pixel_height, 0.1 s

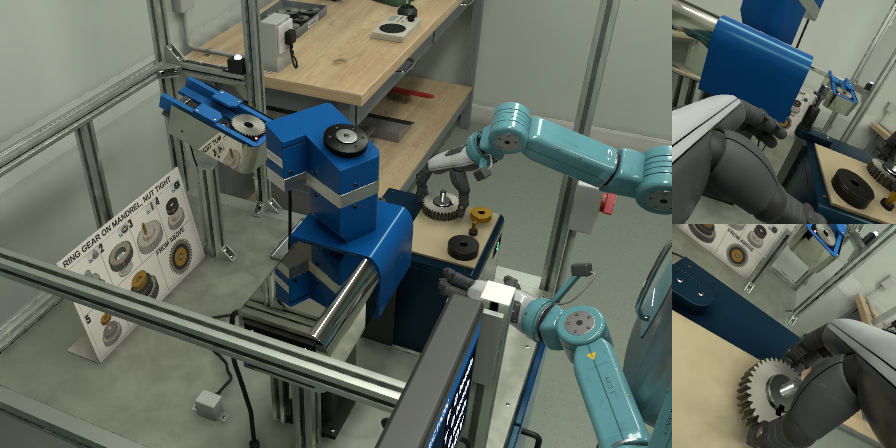R 206 774 1160, -1 100 2, -78 -2 62, 68, tips 15 6 125, 21 89 126, 4 90 126. L 233 753 908, -5 37 93, 99 11 1, 87, tips 15 4 125, 21 -98 125, 4 -98 125. Base. Camera 1030, 0 58 82, 100 0 0

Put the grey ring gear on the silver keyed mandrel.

R441203256500500500486t501523497i500485499m501491499 L478278277500500500499t500500500i500500501m500499500 B500500500
